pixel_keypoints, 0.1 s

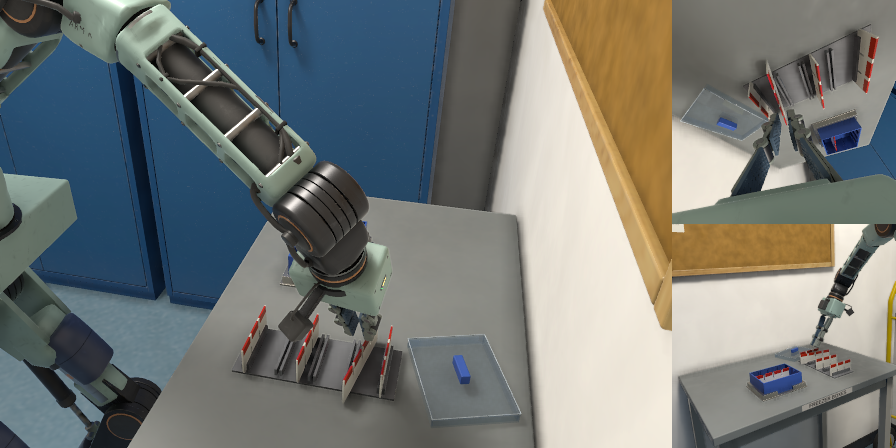R 31 131 787, 16 52 84, -93 -22 31, 14. Base. Camera 608, 2 -85 -52

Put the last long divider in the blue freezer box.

R509602499536665498511654499 B500500500
